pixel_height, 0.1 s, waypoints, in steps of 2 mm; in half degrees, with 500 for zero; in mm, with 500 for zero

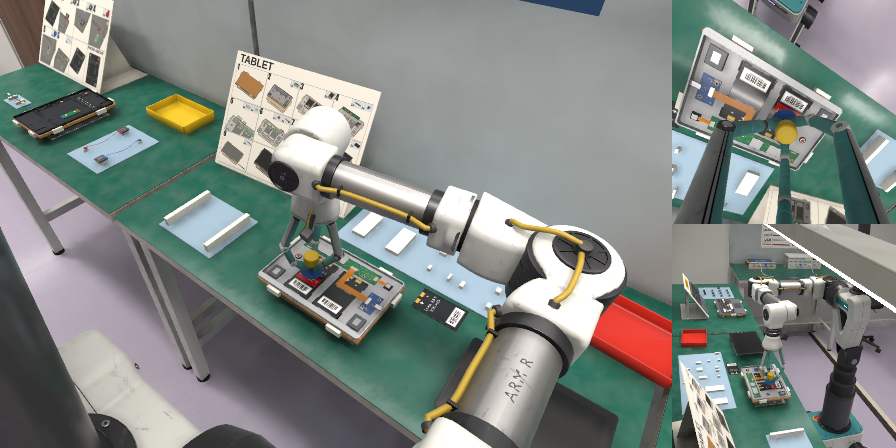R -44 648 581, -7 100 5, -79 -8 61, 7, tips 0 -8 198, 9 7 197, -8 6 197. Camera 1529, 0 68 73, 100 0 0

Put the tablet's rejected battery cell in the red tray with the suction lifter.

R311270432497500497559t500533484i448472464m553478465
